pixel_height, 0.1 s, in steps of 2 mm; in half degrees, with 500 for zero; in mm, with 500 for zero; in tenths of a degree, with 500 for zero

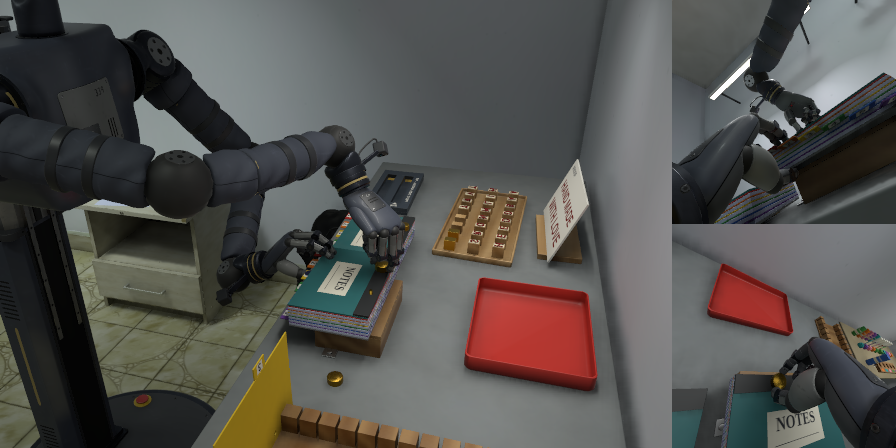R 75 542 925, 0 100 0, 70 0 -72, 11, tips 15 28 125, 15 65 126, 6 44 74, -9 40 66, -21 39 59. L -27 585 992, 94 17 -30, -16 99 4, 34, tips 15 -21 124, 24 -71 125, 6 -71 124, -11 -43 55, -22 -42 51. Base. Camera 1433, -1 45 89, 100 2 0

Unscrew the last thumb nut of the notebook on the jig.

R382260445500474500489t501515496i502485495m500500497r500500497l500500497 L325262424500500501485t505453478i498522493m499520492r501500499l500500500 B500500500
